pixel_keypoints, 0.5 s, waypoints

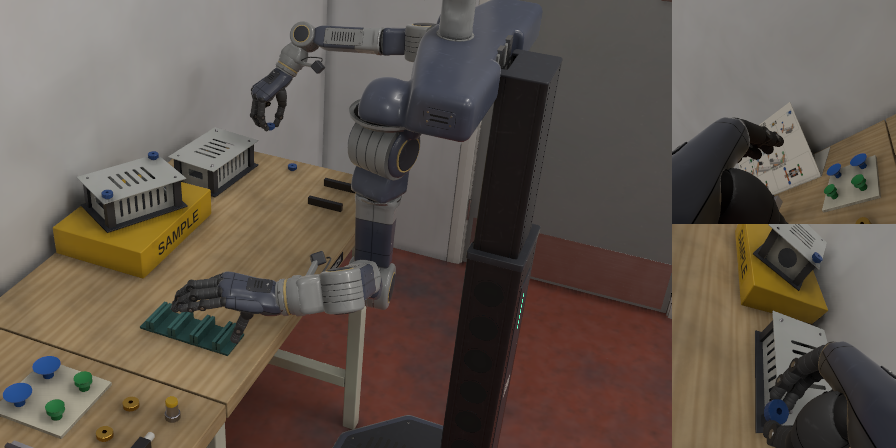R -169 -257 2279, -4 84 53, -83 27 -49, 17, tips 16 29 124, 24 62 125, 7 61 125, -10 42 56, -22 42 51. L -212 155 1480, -67 60 43, 74 59 32, 96, tips 15 12 123, 21 -106 124, 4 -106 125, -13 -107 122, -28 -104 102. Base. Camera 2009, 4 -84 -54

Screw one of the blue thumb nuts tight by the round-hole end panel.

R432284501436348499428351502t501512497i499495498m500494497r500500500l501500501 L416575501398665501343608501 B614495502
